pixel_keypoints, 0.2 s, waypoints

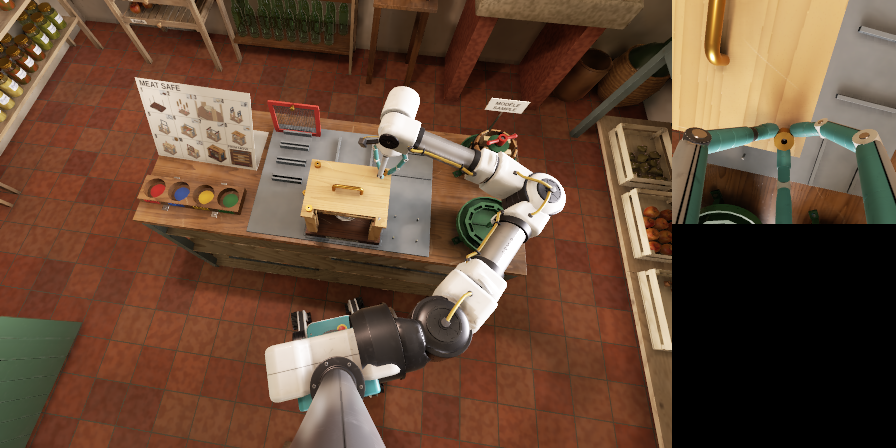R 155 -168 994, 1 37 93, 42 -85 33, 16, tips 0 -13 199, 11 7 198, -14 8 199. Base. Camera 1082, 0 -36 -93

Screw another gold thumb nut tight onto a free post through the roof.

R552390501543423505549420497t500507498i488496496m514491495 B500500500
